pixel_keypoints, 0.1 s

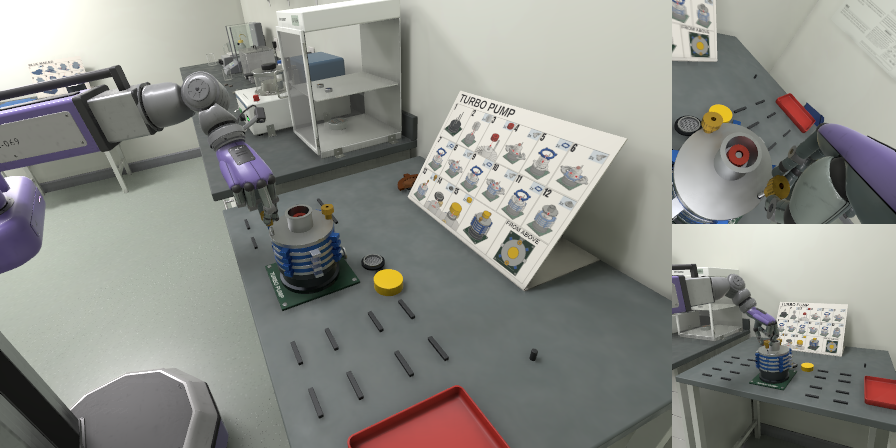R -129 -21 683, 10 83 54, 60 38 -70, 18, tips 15 30 122, 24 63 123, 6 63 123, -8 29 64, -17 31 56. Base. Camera 516, -11 -84 -54

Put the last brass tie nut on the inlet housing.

R417394502429481494434488510t503519493i498489497m500493498r499500500l500500502 B500500500
